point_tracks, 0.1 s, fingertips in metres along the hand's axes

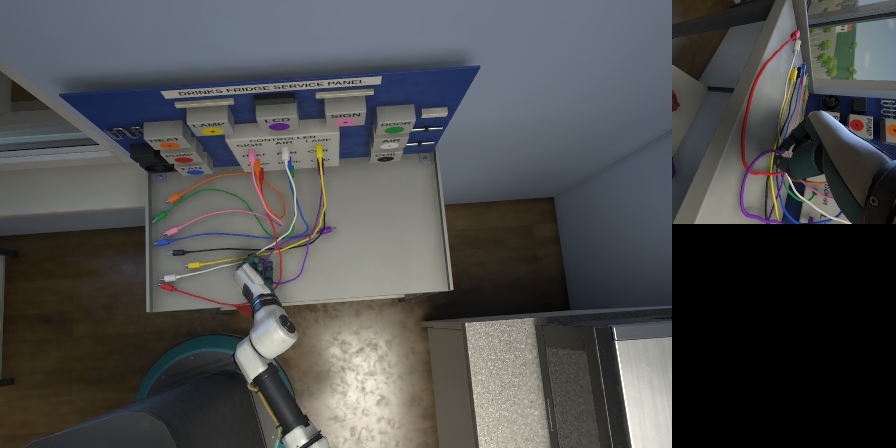R -163 92 1244, 29 -51 81, -93 -34 12, 0, tips 15 38 124, 16 54 126, 6 44 75, -10 40 66, -22 39 60. Base. Camera 1270, 0 -18 -98
0: (240.9, 295.7, 1.147)
1: (267.6, 264.8, 1.242)
2: (259.6, 261.7, 1.245)
3 thumb: (0.015, 0.038, 0.124)
4 index: (0.016, 0.054, 0.126)
5 middle: (0.006, 0.044, 0.075)
6 ring: (-0.010, 0.040, 0.066)
7 little: (-0.022, 0.039, 0.060)
base: (0.000, 0.000, 0.000)

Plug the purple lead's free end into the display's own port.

0: (240.9, 295.7, 1.147)
1: (267.5, 264.7, 1.242)
2: (259.5, 261.6, 1.245)
3 thumb: (0.015, 0.043, 0.124)
4 index: (0.017, 0.048, 0.124)
5 middle: (0.006, 0.044, 0.074)
